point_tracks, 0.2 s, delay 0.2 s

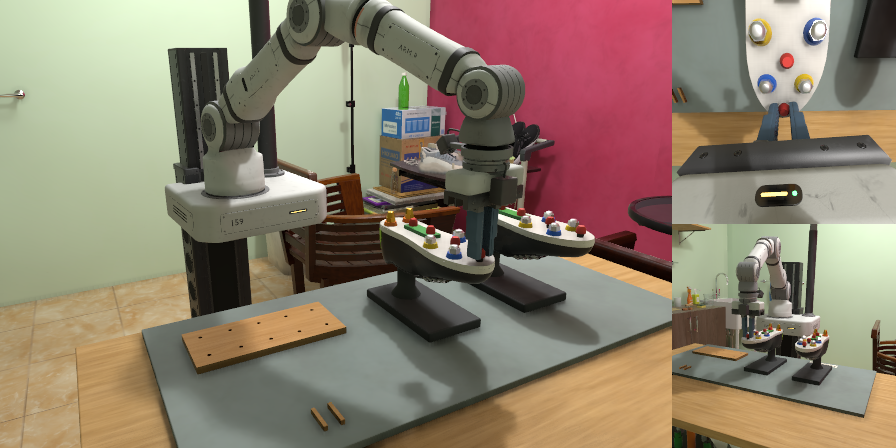R 213 36 755, 3 95 31, 85 -18 50, 14. Base. Camera 445, -2 -95 -30
0: (484.5, 167.5, 0.718)
1: (471.1, 250.0, 0.746)
2: (487.4, 245.2, 0.763)
base: (0.000, 0.000, 0.000)

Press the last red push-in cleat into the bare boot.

0: (484.9, 175.1, 0.720)
1: (474.2, 255.8, 0.753)
2: (483.8, 253.0, 0.763)
